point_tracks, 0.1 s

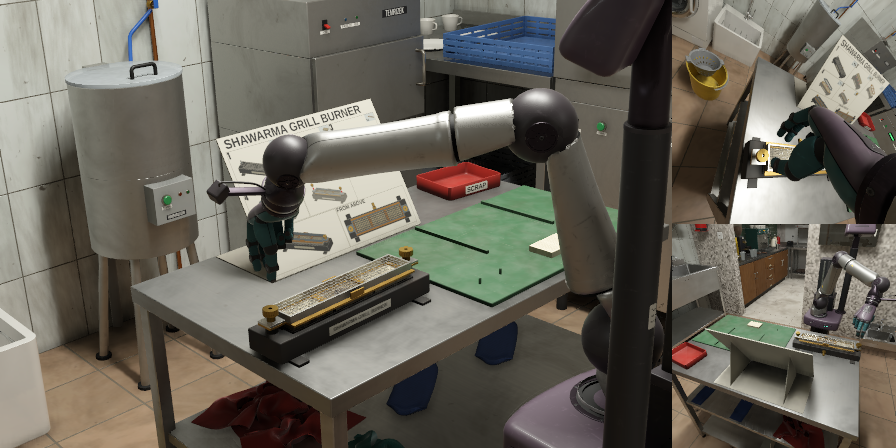R -111 70 1482, 4 93 36, -35 -32 88, 34, tips 15 22 125, 24 71 125, 6 71 126, -10 40 67, -22 39 60. Base. Camera 751, -5 -93 -36
0: (260.4, 196.3, 1.439)
1: (270.5, 273.1, 1.458)
2: (261.0, 261.0, 1.505)
3: (0.015, 0.022, 0.125)
4: (0.024, 0.071, 0.125)
5: (0.006, 0.071, 0.126)
6: (-0.010, 0.040, 0.067)
7: (-0.022, 0.039, 0.060)
base: (0.000, 0.000, 0.000)

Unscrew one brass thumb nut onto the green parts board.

0: (260.5, 206.7, 1.445)
1: (264.5, 283.7, 1.463)
2: (268.0, 269.8, 1.513)
7: (-0.021, 0.039, 0.060)
